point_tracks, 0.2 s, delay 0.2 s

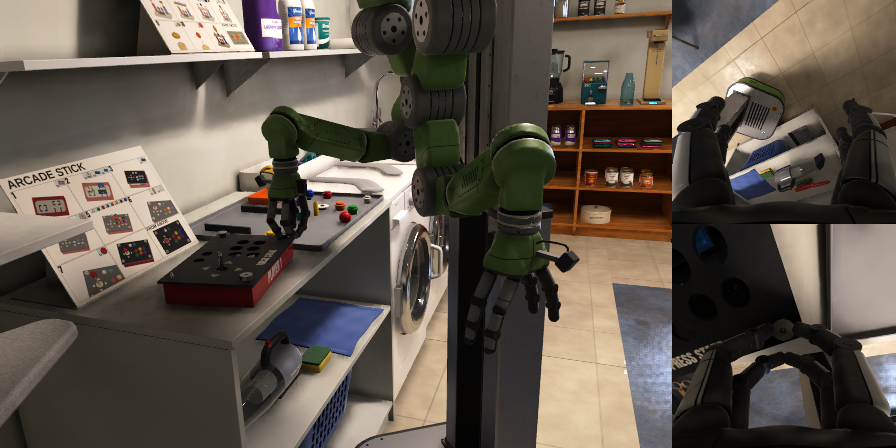R -109 22 1334, 5 96 29, 52 -27 81, 18, tips 18 -17 146, 18 17 146, -18 6 141, -18 -5 141. L 266 150 839, 5 95 29, -81 21 -55, 126, tips 18 74 147, 18 -74 147, -18 -74 147, -18 74 147. Base. Camera 477, -5 -96 -29
0: (285.7, 183.1, 1.299)
1: (284.6, 234.6, 1.318)
2: (294.0, 230.0, 1.349)
3: (0.018, -0.017, 0.146)
4: (0.018, 0.017, 0.146)
5: (-0.018, 0.006, 0.141)
6: (-0.018, -0.005, 0.141)
10: (516.3, 247.8, 0.804)
11: (479.9, 338.7, 0.799)
12: (542.1, 308.9, 0.879)
13: (0.018, 0.074, 0.147)
14: (0.018, -0.074, 0.147)
15: (-0.018, -0.074, 0.147)
16: (-0.018, 0.074, 0.147)
base: (0.000, 0.000, 0.000)

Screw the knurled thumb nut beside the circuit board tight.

0: (279.0, 183.8, 1.292)
1: (278.0, 233.6, 1.325)
2: (287.9, 232.9, 1.327)
3: (0.018, 0.003, 0.137)
4: (0.018, -0.010, 0.133)
5: (-0.018, -0.010, 0.134)
6: (-0.018, 0.009, 0.134)
10: (516.4, 247.8, 0.804)
11: (479.9, 338.7, 0.799)
12: (542.1, 309.0, 0.879)
base: (0.000, 0.000, -0.001)
